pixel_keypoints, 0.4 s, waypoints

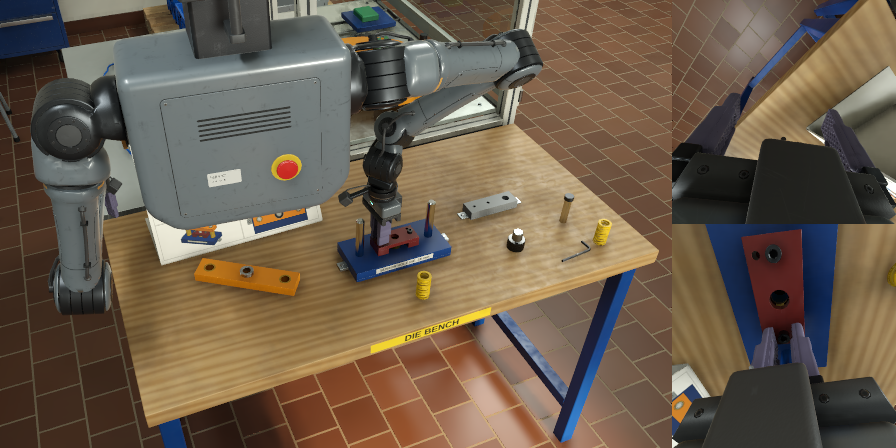R 105 28 1637, 1 77 64, 45 57 -69, 19. L -551 -2 1578, 1 77 64, 56 -53 63, 94. Base. Camera 1144, 0 -77 -64

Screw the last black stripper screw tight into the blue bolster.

R545457500541512496545520504 L247434500 B500500500
